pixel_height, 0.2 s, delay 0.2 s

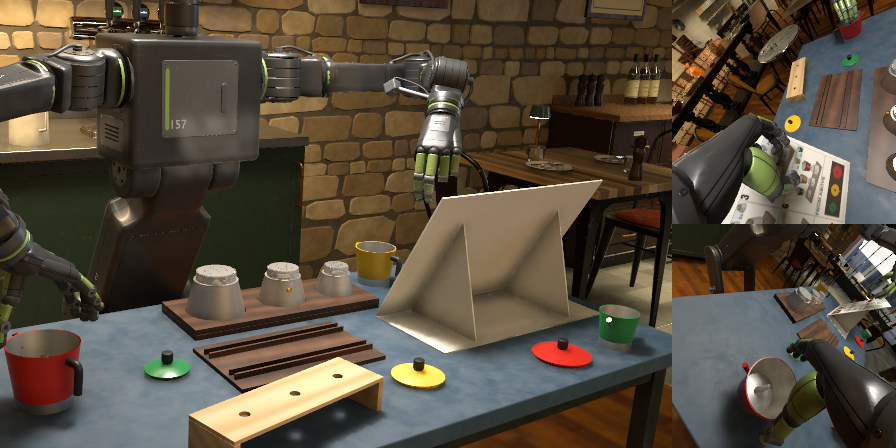R -379 454 1072, 0 100 0, 52 0 85, 96, tips 15 -20 119, 21 113 120, 4 113 121, -13 114 117, -28 111 97. L 180 315 1458, 0 100 1, 20 -1 98, 44, tips 15 -17 124, 23 -76 125, 6 -76 125, -10 -40 66, -21 -39 60. Base. Camera 567, 2 26 97, 100 -6 0

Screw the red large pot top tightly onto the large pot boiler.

R043340092500500501500t500500500m500500500r500500500l500501499 L425190252500500500501t500501500i500500500m500500500r500500500l501500499 B500500500
